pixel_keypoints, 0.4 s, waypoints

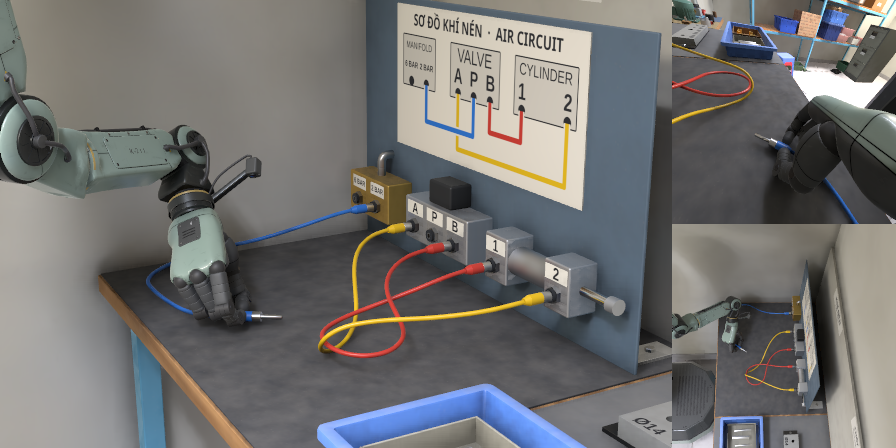R -128 133 1462, 41 88 22, -12 29 -95, 0, tips 23 42 127, 24 70 129, 8 53 76, -13 50 68. Base. Camera 556, -2 -96 -29

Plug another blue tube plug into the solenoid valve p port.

R397473497435582502435589505t500503499i500497499m500500500r500502499 B500500500
